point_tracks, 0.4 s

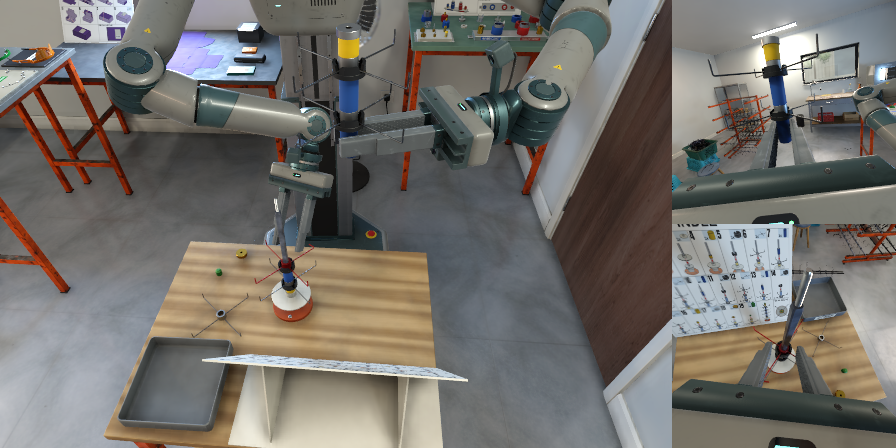R -105 41 940, -21 96 20, -91 -27 31, 44. L 13 -106 538, -98 17 -13, -21 -68 70, 21. Base. Camera 898, -3 -71 -70
0: (298.0, 188.4, 0.915)
1: (300.5, 245.6, 0.930)
2: (274.8, 237.4, 0.950)
10: (435.1, 126.1, 0.554)
11: (341.5, 130.5, 0.552)
12: (348.9, 148.1, 0.524)
base: (0.000, 0.000, 0.000)

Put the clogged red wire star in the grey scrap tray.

0: (294.9, 201.1, 0.921)
1: (297.4, 257.7, 0.936)
2: (271.9, 249.3, 0.956)
10: (435.2, 125.9, 0.554)
11: (343.5, 134.6, 0.545)
12: (347.1, 143.2, 0.531)
